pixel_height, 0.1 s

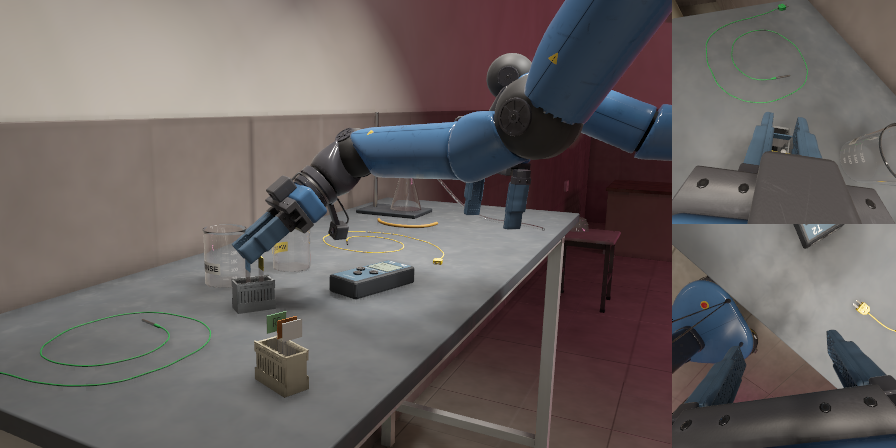R 260 181 1011, -8 100 3, -42 -6 91, 94. L -130 210 881, -72 61 -32, -41 0 91, 26. Base. Camera 302, 0 19 98, 100 0 0

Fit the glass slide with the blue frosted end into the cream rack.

R491214121 L246249092500500500496 B500500500
